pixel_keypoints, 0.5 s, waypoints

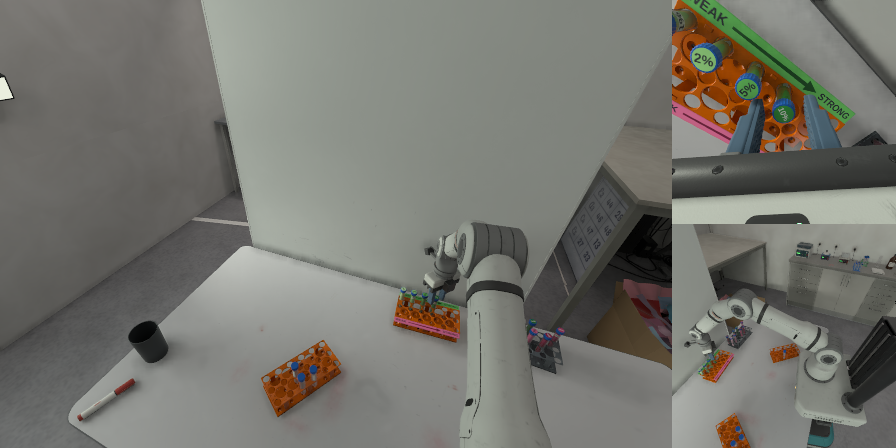R 345 255 991, 1 82 58, 91 -24 34, 36. Base. Camera 872, 0 -82 -57

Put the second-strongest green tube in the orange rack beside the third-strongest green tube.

R610563481
